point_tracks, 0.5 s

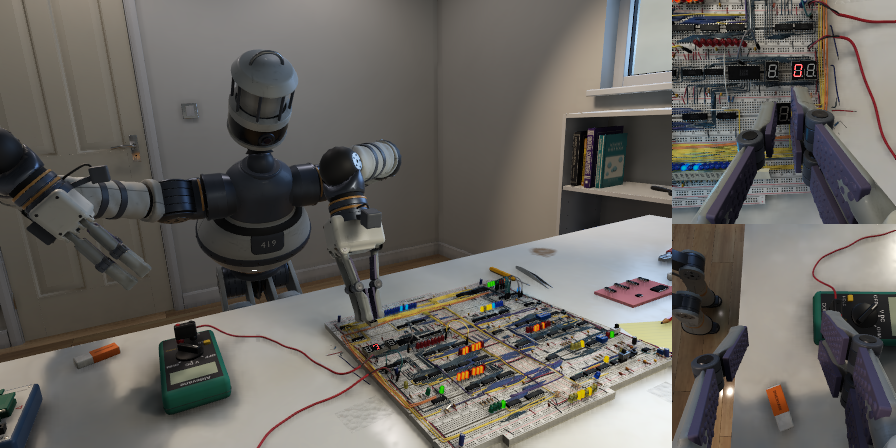R -315 63 655, 60 68 42, 41 19 -89, 60. L 52 130 652, 19 96 -19, -92 11 -37, 11. Camera 339, -6 -97 -24
0: (63.1, 209.9, 0.604)
1: (131.0, 257.3, 0.690)
2: (130.1, 271.8, 0.619)
10: (352.8, 231.9, 0.675)
11: (359.4, 309.4, 0.647)
12: (377.5, 305.6, 0.658)

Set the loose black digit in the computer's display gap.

0: (63.1, 210.0, 0.604)
1: (131.0, 257.2, 0.690)
2: (130.2, 271.8, 0.619)
10: (356.8, 235.5, 0.666)
11: (366.2, 313.7, 0.638)
12: (378.0, 311.3, 0.645)
